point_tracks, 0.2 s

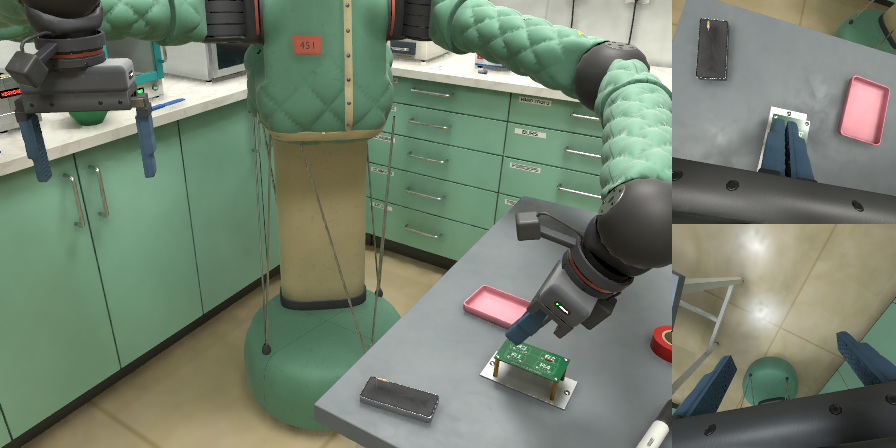R -280 -66 686, 1 89 46, -100 5 -9, 110. L 223 130 712, -39 63 67, 57 -41 71, 2. Camera 518, -1 -89 -45
0: (74.4, 62.7, 0.631)
1: (152.4, 164.3, 0.691)
2: (38.2, 169.0, 0.680)
10: (585.1, 273.9, 0.631)
11: (521.7, 325.4, 0.719)
12: (515.4, 335.2, 0.704)

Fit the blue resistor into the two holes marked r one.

0: (74.7, 62.6, 0.631)
1: (152.6, 164.3, 0.691)
2: (38.4, 168.9, 0.680)
10: (583.9, 275.5, 0.632)
11: (521.1, 327.3, 0.720)
12: (514.5, 337.4, 0.704)
